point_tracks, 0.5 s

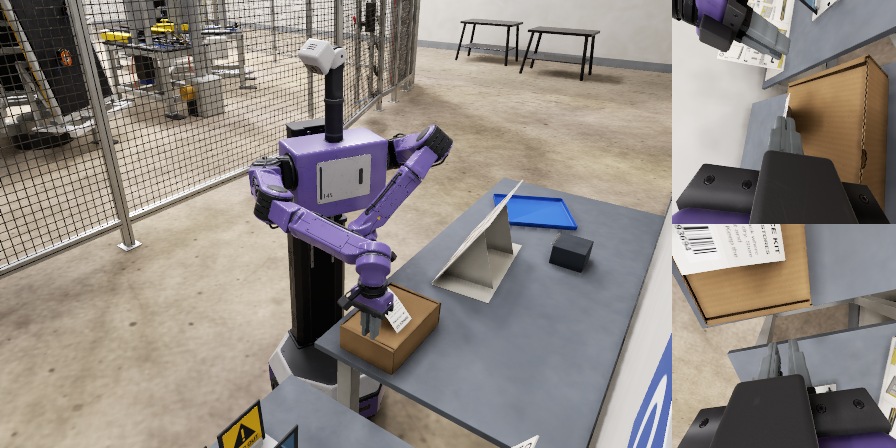R 85 265 1209, 0 88 48, 79 29 -54, 13. L 124 184 1343, 21 78 -59, -39 62 68, 0. Base. Camera 1733, 0 -88 -47
0: (371.1, 290.7, 1.152)
1: (363.9, 327.4, 1.218)
2: (374.9, 332.9, 1.200)
10: (369.2, 254.2, 1.413)
11: (378.6, 291.9, 1.349)
12: (381.9, 288.0, 1.336)
base: (0.000, 0.000, 0.000)

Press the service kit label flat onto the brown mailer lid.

0: (396.3, 272.8, 1.236)
1: (388.2, 308.1, 1.302)
2: (398.9, 313.0, 1.284)
10: (360.9, 268.0, 1.456)
11: (372.5, 302.0, 1.380)
12: (374.7, 297.5, 1.367)
